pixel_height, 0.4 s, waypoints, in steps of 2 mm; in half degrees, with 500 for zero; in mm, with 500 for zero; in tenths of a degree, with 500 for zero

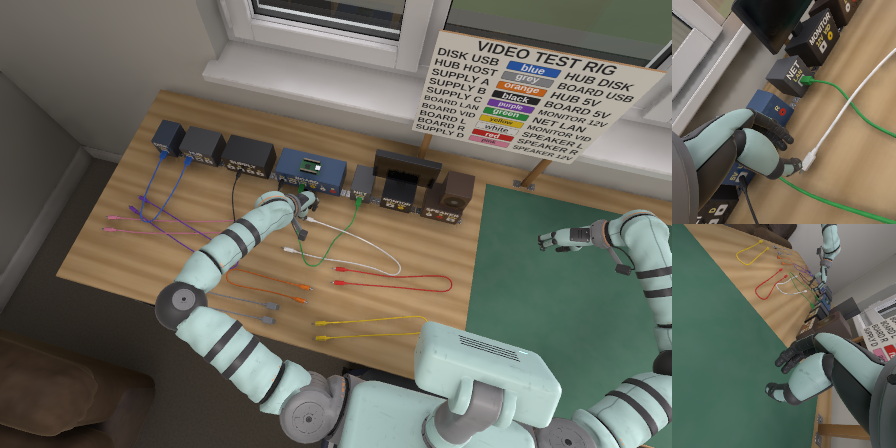R 544 939 316, 1 100 6, -97 0 25, 24, tips 13 22 104, 20 58 105, 6 57 105. L -89 978 436, 0 100 0, -55 0 -84, 21, tips 13 -23 105, 20 -56 106, 5 -56 106. Base. Camera 1792, -1 93 38, 100 1 0

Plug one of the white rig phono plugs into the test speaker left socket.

R551247426500500500501t500500500i500500500m500501500 L303197453500499501501t499500500i500500500m500500500 B500500500
